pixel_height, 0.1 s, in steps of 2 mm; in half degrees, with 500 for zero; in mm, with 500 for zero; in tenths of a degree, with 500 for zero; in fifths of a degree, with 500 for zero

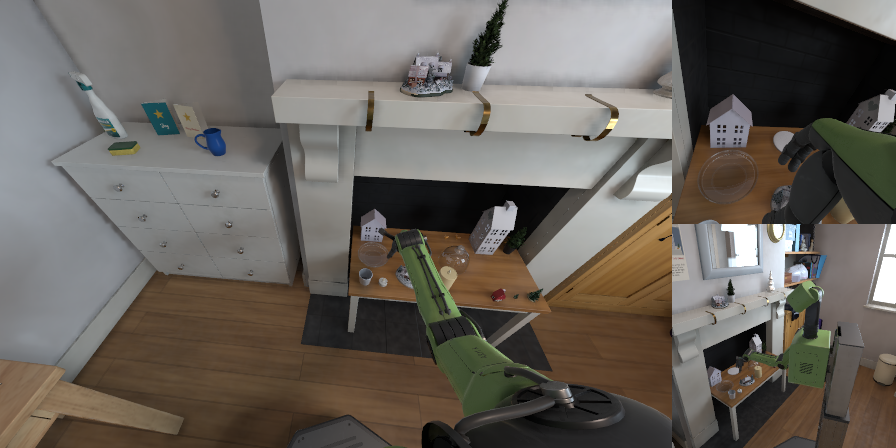R 219 701 571, -22 96 16, 60 0 80, 57, tips 15 11 125, 24 83 126, 6 83 125, -10 40 66. Base. Head -14 45. Camera 948, 0 70 71, 100 0 0

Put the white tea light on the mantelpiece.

R392252113500500500500t500500500i500500500m500500500r499501500 B500500500 E500499
